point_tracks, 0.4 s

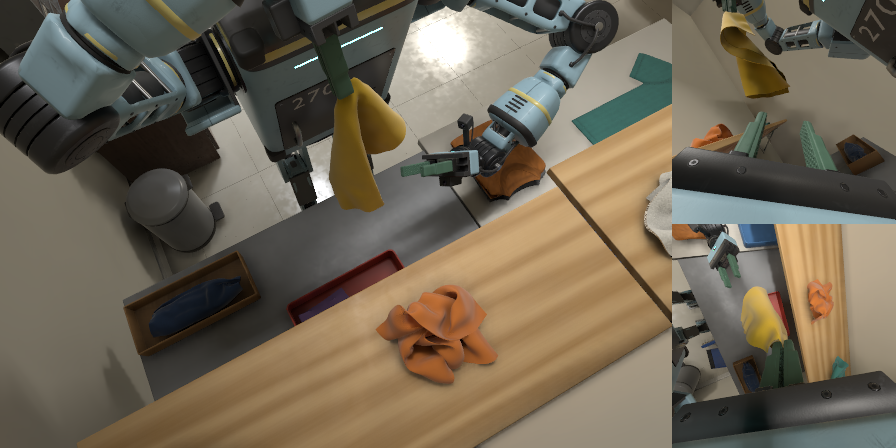R 5 -163 484, 32 65 69, 39 57 -72, 2. L 158 -105 816, -83 22 -52, -55 -10 83, 45. Base. Camera 1045, -6 -37 -93
0: (300.7, -25.6, 0.402)
1: (335.9, 80.5, 0.492)
2: (343.3, 86.8, 0.476)
10: (456.3, 161.3, 0.878)
11: (403.9, 170.0, 0.843)
12: (427.4, 169.7, 0.789)
base: (0.000, 0.000, 0.000)

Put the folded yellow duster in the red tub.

0: (300.6, -25.5, 0.402)
1: (335.7, 80.4, 0.493)
2: (343.4, 86.9, 0.476)
10: (439.4, 169.5, 0.887)
11: (389.8, 169.3, 0.835)
12: (414.3, 177.3, 0.789)
